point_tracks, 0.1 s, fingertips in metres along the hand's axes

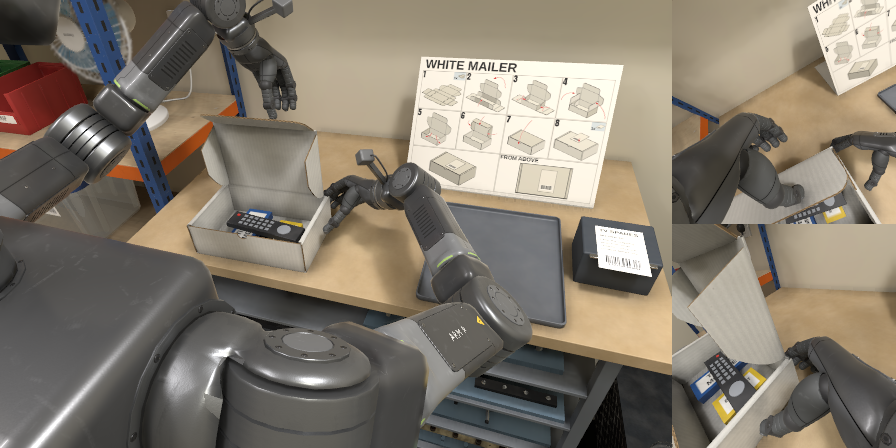R -19 -25 932, -72 58 39, -7 -62 78, 88, tips 15 -5 124, 21 99 126, 4 98 125, -13 99 122, -27 96 106. L -105 -224 856, 17 89 41, -31 45 -84, 64, tips 15 -7 124, 21 -86 125, 4 -86 125, -13 -87 122, -28 -89 109. Base. Camera 1470, -7 -78 -62
0: (368.7, 176.1, 0.886)
1: (327.4, 227.4, 0.890)
2: (324.6, 196.6, 0.975)
3 thumb: (0.015, -0.005, 0.124)
4 index: (0.021, 0.099, 0.126)
5 middle: (0.004, 0.098, 0.125)
6 ring: (-0.013, 0.099, 0.122)
7 little: (-0.027, 0.096, 0.106)
10: (265.6, 40.9, 0.807)
11: (271.0, 112.2, 0.821)
12: (289.1, 102.2, 0.891)
13 thumb: (0.015, -0.007, 0.124)
14 index: (0.021, -0.086, 0.125)
15 middle: (0.004, -0.086, 0.125)
16 ring: (-0.013, -0.087, 0.122)
17 little: (-0.028, -0.089, 0.109)
base: (0.000, 0.000, 0.000)

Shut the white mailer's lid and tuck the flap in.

0: (368.7, 176.2, 0.886)
1: (327.5, 227.4, 0.890)
2: (324.6, 196.7, 0.975)
4 index: (0.021, 0.098, 0.126)
5 middle: (0.004, 0.099, 0.125)
7 little: (-0.028, 0.098, 0.105)
10: (265.0, 43.9, 0.806)
11: (270.4, 115.2, 0.821)
12: (288.6, 104.9, 0.891)
13 thumb: (0.015, -0.008, 0.124)
16 ring: (-0.013, -0.086, 0.122)
